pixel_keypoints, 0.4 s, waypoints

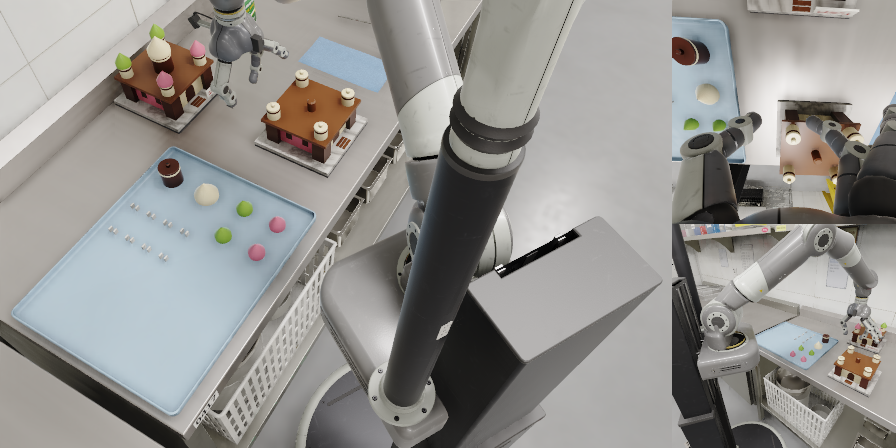R -205 -300 1247, -1 56 83, 49 -72 49, 60, tips 0 -43 175, 30 124 157, 0 41 178, -30 124 157. Base. Camera 1031, 1 -56 -83

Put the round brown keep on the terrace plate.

R340291482340374482365336485i500500500m500500500r500499501 B500500500
